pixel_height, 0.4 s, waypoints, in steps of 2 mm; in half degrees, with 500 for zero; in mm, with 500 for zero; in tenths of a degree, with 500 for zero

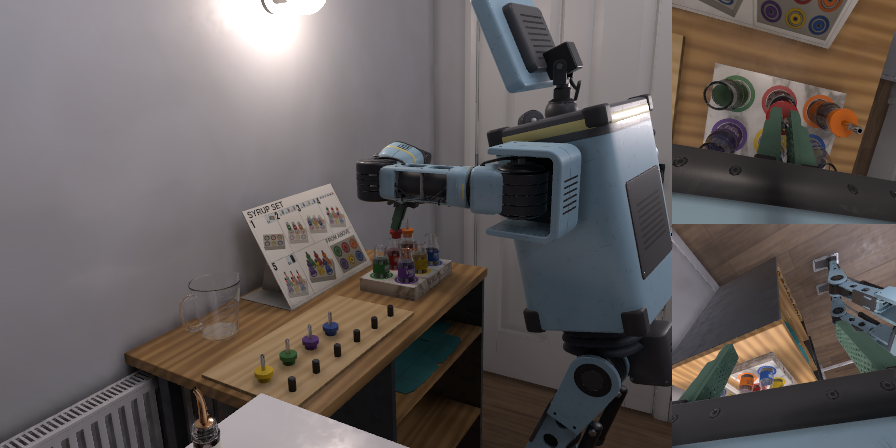R 569 375 1737, -18 97 -17, 68 0 -73, 110. L 155 437 1588, -26 94 20, 57 -1 82, 8. Base. Camera 1470, -1 26 97, 100 5 0

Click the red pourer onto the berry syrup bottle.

R519186548 L393226514499500500492
